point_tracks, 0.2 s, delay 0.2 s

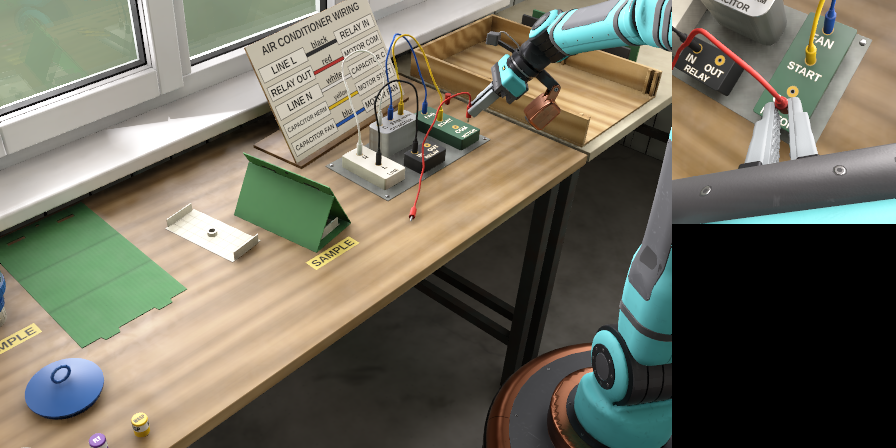R 299 -249 1664, -64 58 51, 9 -60 80, 10. Base. Camera 885, 0 -80 -60
0: (515.8, 69.9, 1.603)
1: (473.9, 110.9, 1.652)
2: (473.2, 104.2, 1.676)
base: (0.000, 0.000, 0.000)

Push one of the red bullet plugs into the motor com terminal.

0: (502.5, 73.5, 1.618)
1: (461.2, 112.6, 1.672)
2: (461.0, 108.1, 1.688)
